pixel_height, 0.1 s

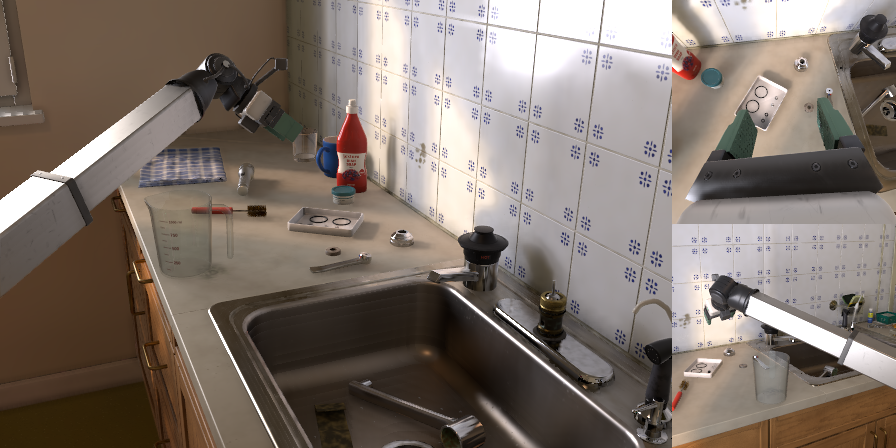R -100 365 1463, 77 63 10, 30 -21 -93, 75. Camera 603, 0 36 93, 100 0 0

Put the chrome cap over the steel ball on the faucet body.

R311140221501500513500
